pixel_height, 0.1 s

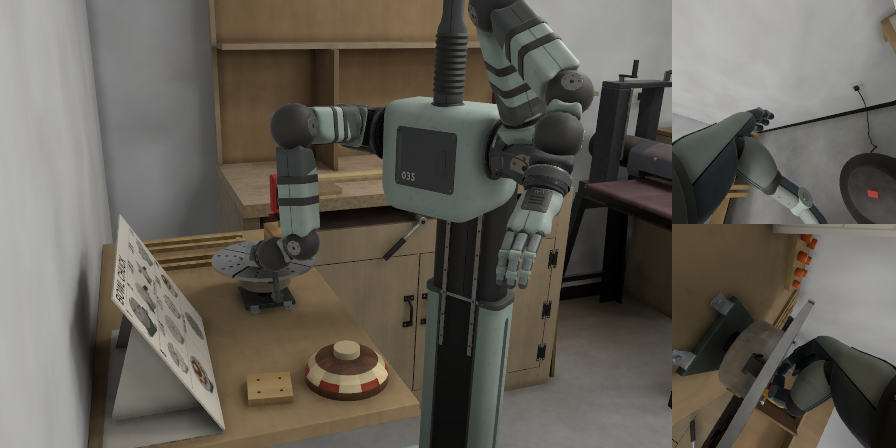R -150 542 1343, 35 45 82, -92 0 39, 0, tips 15 30 90, 16 44 92, 5 37 57, -8 35 51. L 259 336 805, 1 100 0, 52 0 86, 81, tips 13 31 88, 18 -110 90, 4 -111 90, -11 -111 88. Base. Camera 654, 0 32 95, 100 -1 0

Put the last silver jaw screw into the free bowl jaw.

R269261112500500500504t500495500i499507500m500500501r500500502 L518270318500500500500t500500500i500500500m500501500r500500500 B500500500
